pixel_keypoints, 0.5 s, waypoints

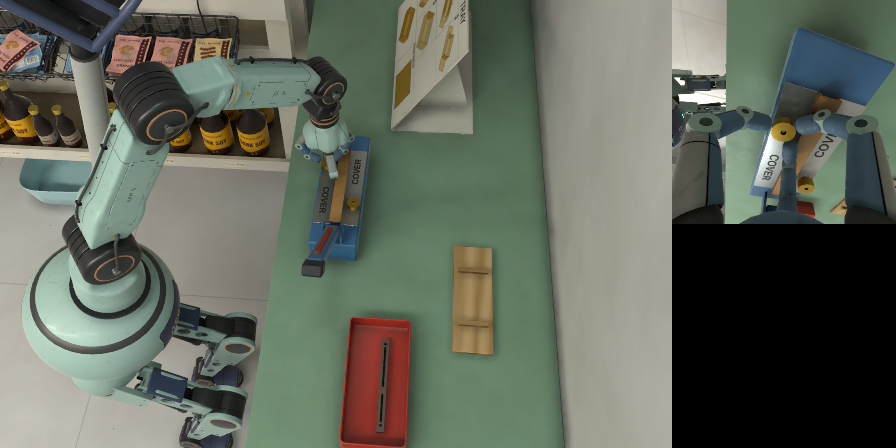R -18 -131 1575, 4 54 84, 94 28 -22, 30, tips 0 -23 132, 17 13 131, -16 17 132. Base. Camera 1334, -4 -54 -84

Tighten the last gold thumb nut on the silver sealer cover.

R488355500481420490500398509t500500500i503499501m495494500 B500500500
